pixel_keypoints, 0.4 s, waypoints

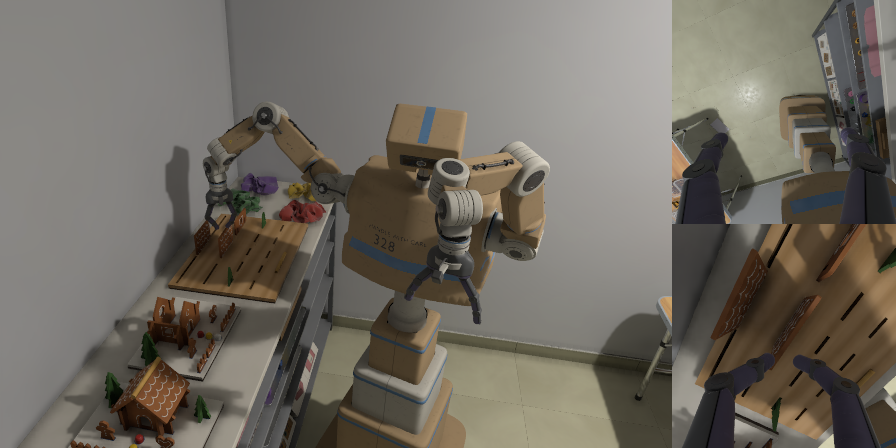R -405 4 1835, -3 86 52, 94 -15 30, 20, tips 0 -19 146, 0 18 146. L 223 172 1076, -3 86 52, -88 -26 39, 126, tips 0 75 146, 0 -74 147. Base. Camera 1094, 3 -86 -51

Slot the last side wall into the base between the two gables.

R397434568392475569406476562i500500500 L613551500 B500500500
